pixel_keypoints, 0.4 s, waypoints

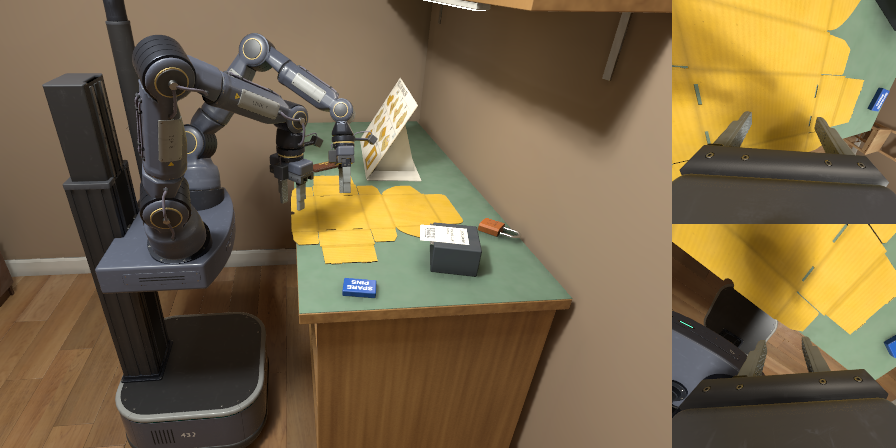R -114 -58 1142, -2 87 49, 76 33 -56, 50. L 26 -103 1292, 3 100 8, 10 7 -99, 92. Base. Camera 626, 2 -87 -50

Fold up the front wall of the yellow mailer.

R448403574447463555454463586 L514407534517462536516468488 B500500500
